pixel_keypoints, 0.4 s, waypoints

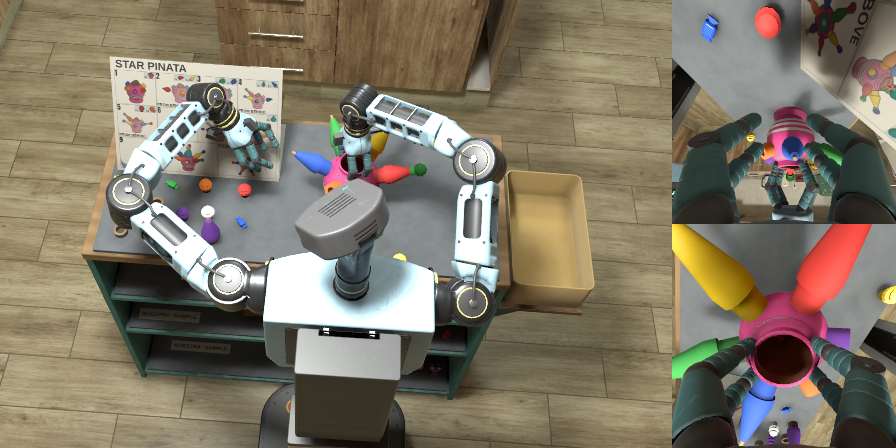R 42 -147 1897, -4 52 85, 27 83 -49, 53, tips 19 -35 130, 19 34 131, -19 34 131, -19 -35 130. L -170 -166 1901, 54 52 66, 18 -84 52, 46, tips 19 31 131, 19 -31 131, -19 -31 131, -19 31 131. Base. Camera 2566, 4 -52 -85

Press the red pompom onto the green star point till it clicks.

R518364502512396500519425504t499513498i503479496m503479496r503522495 L403363500422397508416426510t500500499i500500500m500500500r500500500 B500500500
